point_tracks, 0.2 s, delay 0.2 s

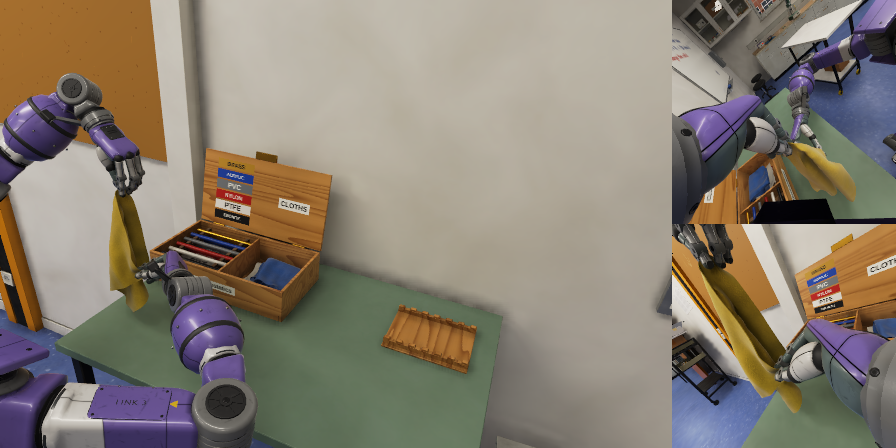R -438 109 1061, -88 23 41, 21 -57 79, 0, tips 14 39 126, 22 51 126, 4 49 126, -13 47 122. L -462 -75 1011, 2 91 41, -84 -21 51, 0, tips 14 -42 126, 21 -52 126, 3 -49 126, -13 -48 122. Base. Camera 787, 6 -89 -46
0: (181.7, 260.7, 1.012)
1: (139.7, 274.1, 1.053)
2: (144.4, 268.3, 1.069)
3: (0.014, 0.039, 0.126)
4: (0.022, 0.051, 0.126)
5: (0.004, 0.049, 0.126)
6: (-0.013, 0.047, 0.122)
10: (109.5, 133.6, 0.961)
11: (118.7, 187.7, 1.016)
12: (124.3, 189.3, 1.005)
13: (0.014, -0.042, 0.126)
14: (0.021, -0.052, 0.126)
15: (0.003, -0.049, 0.126)
16: (-0.013, -0.048, 0.122)
base: (0.000, 0.000, 0.000)

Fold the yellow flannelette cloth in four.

0: (180.0, 254.6, 1.001)
1: (141.0, 272.1, 1.047)
2: (145.8, 266.4, 1.063)
3: (0.016, 0.057, 0.120)
4: (0.020, 0.041, 0.122)
5: (0.004, 0.043, 0.124)
10: (104.6, 135.0, 0.964)
11: (114.4, 188.9, 1.019)
12: (121.3, 190.0, 1.011)
13: (0.017, -0.059, 0.120)
14: (0.020, -0.041, 0.121)
15: (0.004, -0.044, 0.123)
